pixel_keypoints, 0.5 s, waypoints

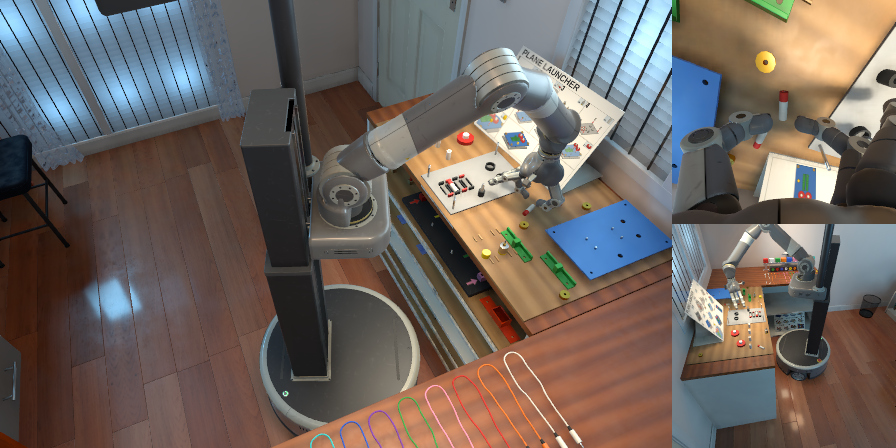R 585 -70 1475, 5 66 75, -66 -54 52, 26, tips 0 -26 158, 30 124 157, 0 24 160, -30 119 162. Base. Camera 1955, -5 -65 -76

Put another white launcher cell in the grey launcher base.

R704420500696467504691461495t500514507i500502498m500487504r500508493
